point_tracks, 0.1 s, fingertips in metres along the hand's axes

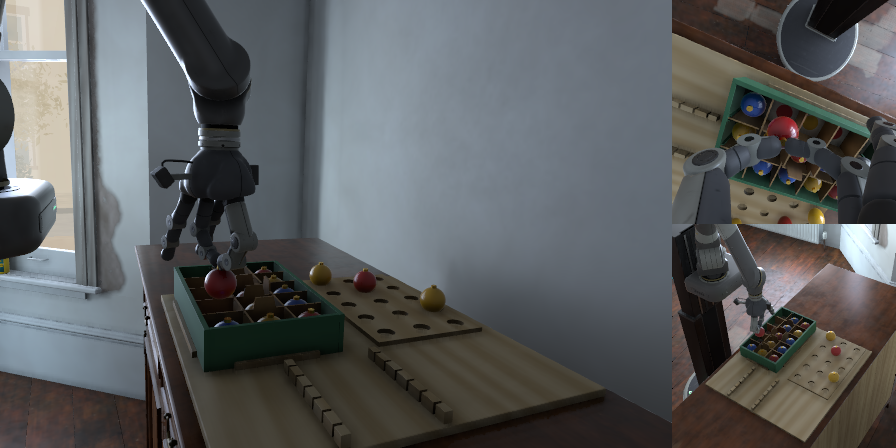R -175 63 746, -4 98 17, -70 -15 70, 3, tips 0 -16 157, 30 111 167, 0 11 160, -30 110 168. Base. Camera 1277, 5 -98 -17
0: (218.9, 185.6, 0.725)
1: (223.2, 266.4, 0.737)
2: (215.0, 263.2, 0.754)
3 thumb: (0.000, -0.016, 0.157)
4 index: (0.030, 0.111, 0.167)
5 middle: (0.000, 0.011, 0.160)
6 ring: (-0.030, 0.110, 0.168)
base: (0.000, 0.000, 0.000)

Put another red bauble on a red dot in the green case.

0: (217.2, 206.6, 0.730)
1: (220.5, 286.3, 0.743)
2: (213.6, 283.2, 0.757)
3 thumb: (0.000, -0.014, 0.157)
5 middle: (0.000, 0.009, 0.158)
